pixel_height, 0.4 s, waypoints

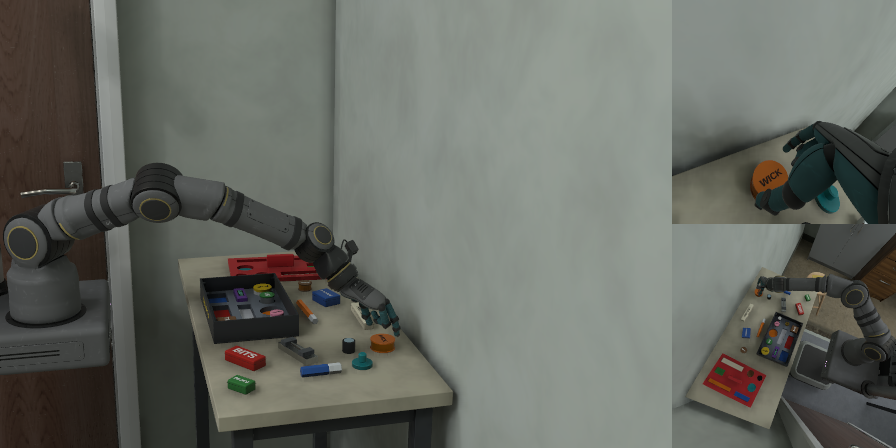R 101 655 1558, 29 91 28, 70 0 -72, 40, tips 12 3 104, 12 76 105, 5 36 62. Base. Camera 703, 0 28 96, 100 -1 0

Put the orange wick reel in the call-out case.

R381330037500500500501t500500500i500500500m500501500
